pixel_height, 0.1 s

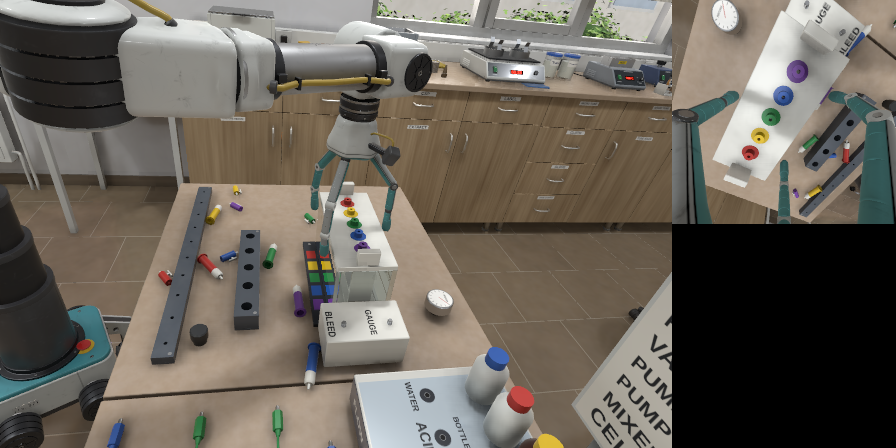R 50 394 587, -1 100 -1, -99 -1 -15, 150, tips 0 -82 199, 70 41 199, -70 41 200. Base. Camera 526, 6 55 83, 100 -10 0

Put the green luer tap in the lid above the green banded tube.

R341223135500500500499t500501500i500500500m499500500 B500500500
